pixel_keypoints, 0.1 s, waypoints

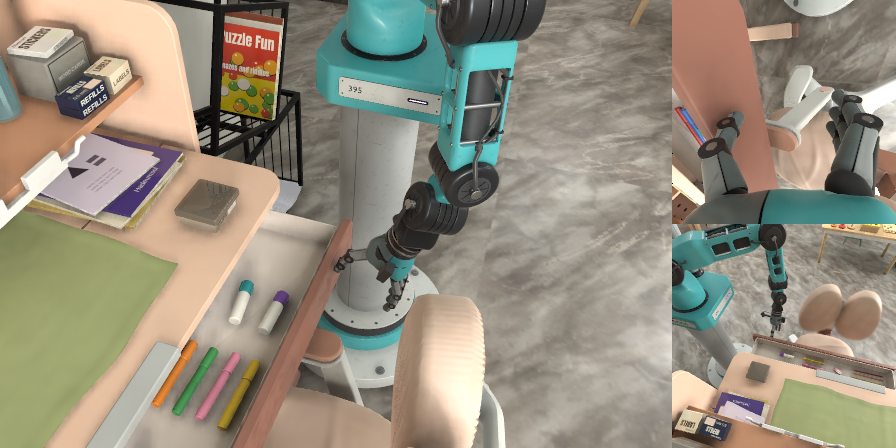R 51 101 989, -41 54 73, 85 51 9, 91, tips 0 -51 123, 19 54 123, 0 54 123, -19 54 123. Camera 782, 2 -71 -70

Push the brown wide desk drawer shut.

R526518514467545513525597514t500490497i500500500m500500500r500500500
